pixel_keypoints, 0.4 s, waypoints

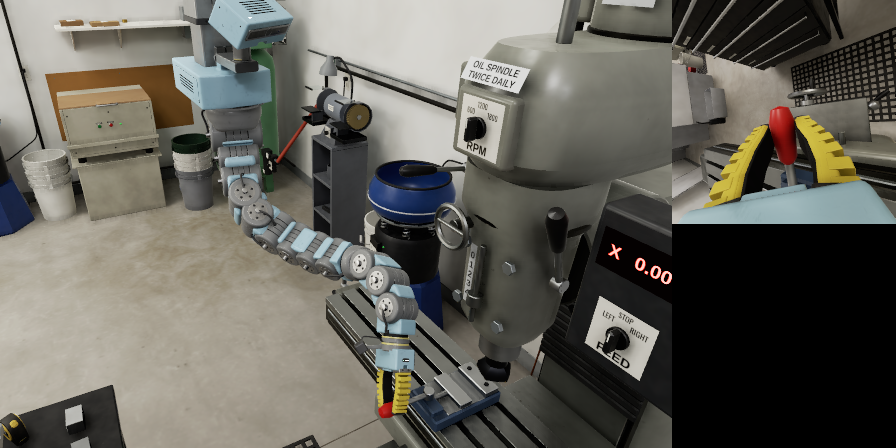R 125 413 1096, -7 98 -18, -51 12 85, 27. Base. Camera 1869, 1 -88 -47

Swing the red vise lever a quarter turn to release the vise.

R560707474575792479562792464 B500500500
